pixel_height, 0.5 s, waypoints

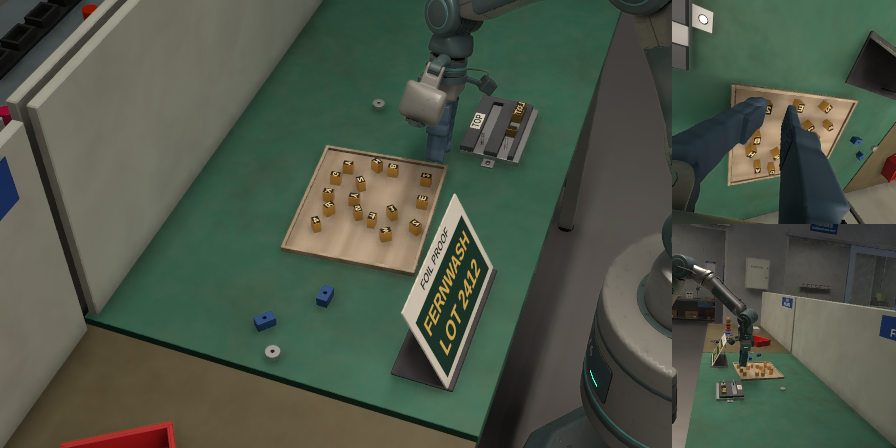R 144 1140 1324, -11 94 -33, -33 -34 -88, 22. Base. Camera 1225, -2 70 71, 100 3 0

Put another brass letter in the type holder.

R371200063505498498500 B500500500
